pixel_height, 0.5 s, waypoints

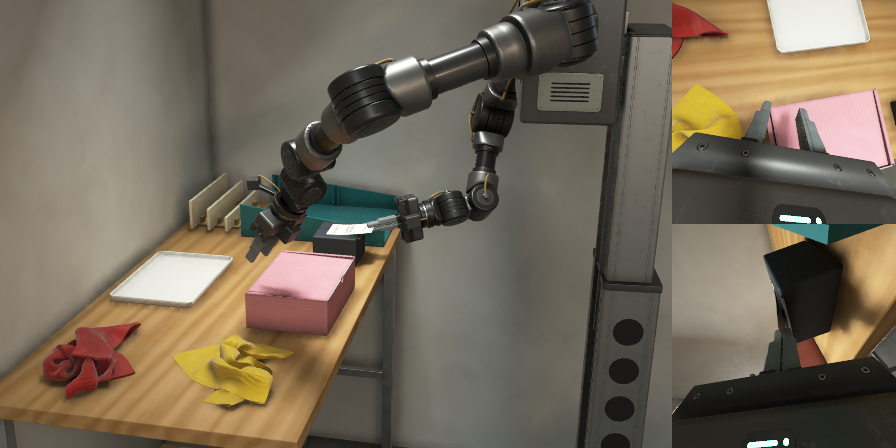R 88 741 2127, -97 16 -20, 17 98 -4, 0. L -161 665 1751, -47 82 33, 58 0 81, 36. Base. Camera 828, 0 33 95, 100 0 0

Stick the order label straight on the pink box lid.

R369209142500500500501 L258251164500500500500 B500500500
